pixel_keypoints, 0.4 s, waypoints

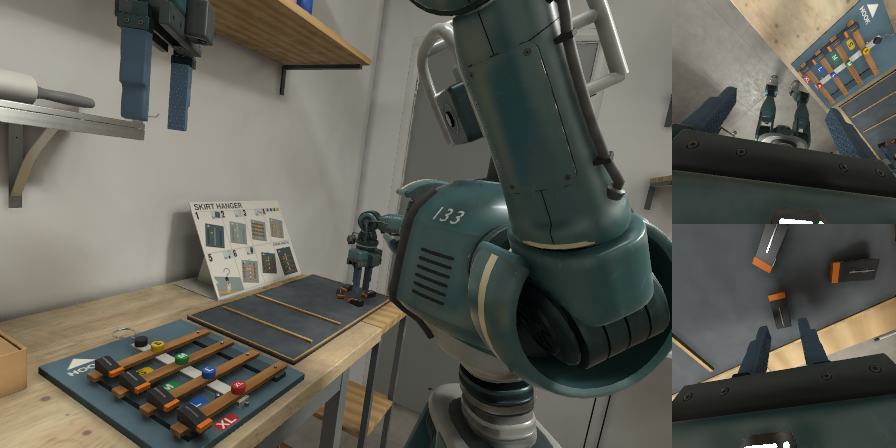R 77 195 1200, -12 98 15, 70 -2 71, 35. L -183 -114 402, -13 98 15, -9 -16 98, 110. Base. Camera 425, 13 -98 -15

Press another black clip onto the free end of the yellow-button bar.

R526557503515615504527611503 L331152500
